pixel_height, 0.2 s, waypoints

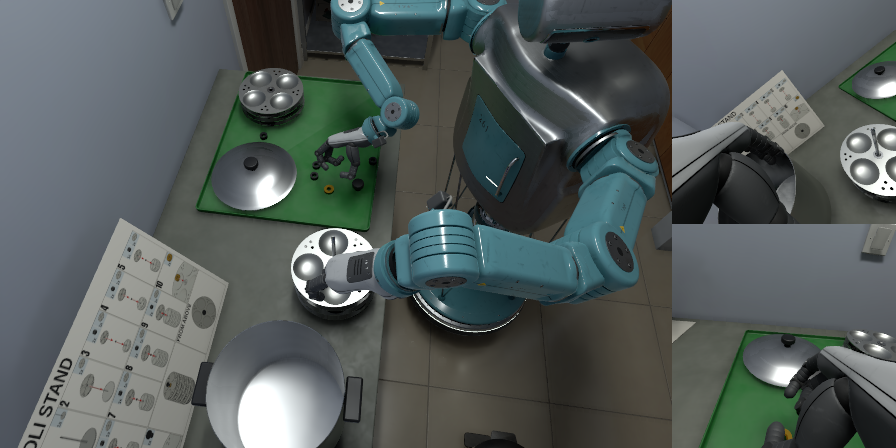R -26 893 677, -28 84 -47, -85 0 52, 19, tips 17 23 107, 17 70 108, 7 44 74. L 21 621 260, 12 99 8, 99 -11 -11, 96, tips 15 12 123, 21 -106 124, 4 -106 125. Base. Camera 989, -2 86 52, 100 2 0

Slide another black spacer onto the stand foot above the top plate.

R329160085500505500500t500500500i500500500m500500499 L359289368 B500500500
